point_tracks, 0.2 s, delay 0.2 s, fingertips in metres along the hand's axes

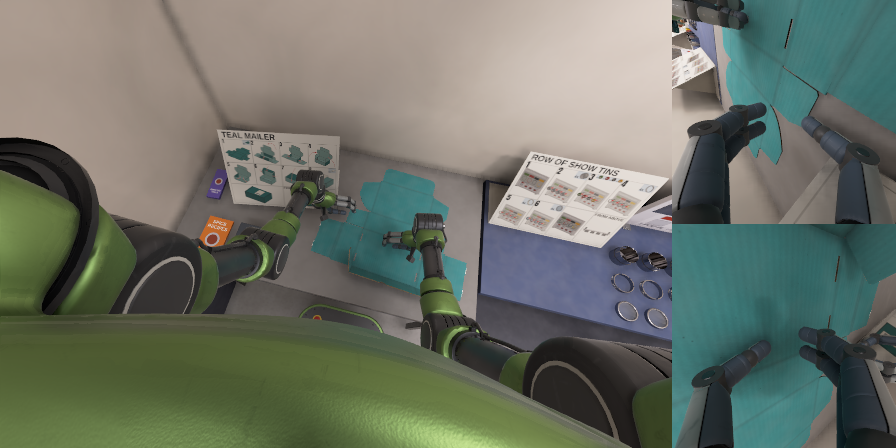R 206 75 1023, -55 19 81, -80 -39 -45, 30, tips 0 -23 144, 12 24 147, -12 24 147. L 46 -53 1056, 77 29 57, -63 26 73, 39, tips 0 28 145, 12 -27 147, -12 -27 147. Base. Camera 1002, 0 -39 -92
0: (415.3, 238.3, 0.926)
1: (394.8, 245.4, 1.035)
2: (385.2, 240.6, 1.012)
3 thumb: (0.000, -0.023, 0.144)
4 index: (0.012, 0.024, 0.147)
5 middle: (-0.012, 0.024, 0.147)
10: (322.0, 198.6, 0.989)
11: (341.9, 211.4, 1.078)
12: (352.0, 206.9, 1.035)
13 thumb: (0.000, 0.028, 0.145)
14 index: (0.012, -0.027, 0.147)
15 middle: (-0.012, -0.027, 0.147)
base: (0.000, 0.000, 0.000)

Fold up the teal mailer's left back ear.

0: (414.5, 240.3, 0.936)
1: (397.2, 248.8, 1.052)
2: (381.1, 240.7, 1.013)
3 thumb: (0.000, -0.058, 0.146)
10: (326.3, 200.9, 1.001)
11: (345.4, 213.4, 1.091)
12: (355.7, 209.0, 1.049)
14 index: (0.012, -0.028, 0.147)
15 middle: (-0.012, -0.028, 0.147)
